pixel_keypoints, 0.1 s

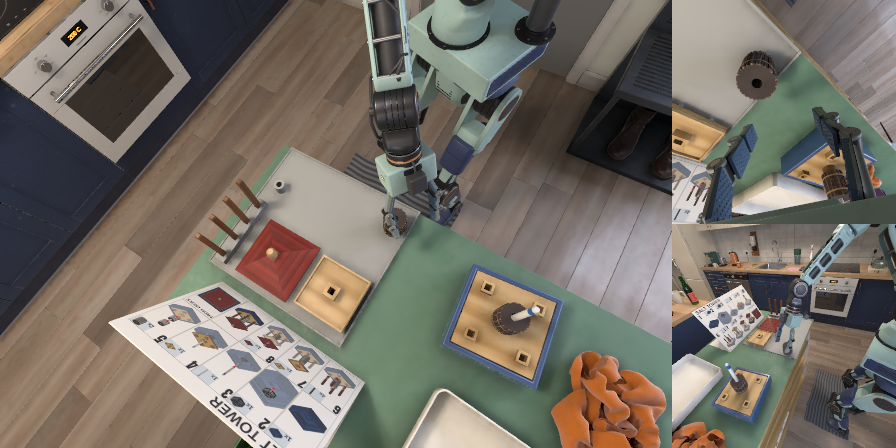R 169 -7 797, 26 64 72, 91 -42 5, 82. Base. Camera 879, -13 -36 -93

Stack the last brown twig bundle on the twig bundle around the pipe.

R554422527543496525583464527
